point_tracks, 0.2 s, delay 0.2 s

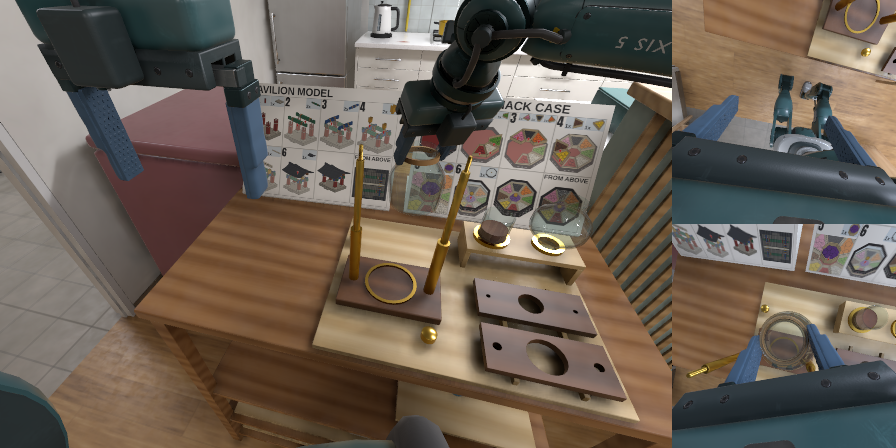R 130 -108 458, -7 38 92, 98 -13 13, 57. L -123 -44 249, 0 77 64, 97 15 -18, 110. Base. Camera 492, 0 -77 -64
0: (454.9, 90.6, 0.347)
1: (395.9, 154.9, 0.453)
2: (443.8, 149.9, 0.463)
10: (120.9, -13.9, 0.172)
11: (259.8, 180.0, 0.238)
12: (120.6, 161.6, 0.261)
base: (0.000, 0.000, 0.000)

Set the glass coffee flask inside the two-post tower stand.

0: (424.6, 162.8, 0.331)
1: (380.6, 206.0, 0.445)
2: (429.3, 206.5, 0.442)
10: (121.1, -13.8, 0.172)
11: (259.9, 180.0, 0.238)
12: (120.7, 161.6, 0.261)
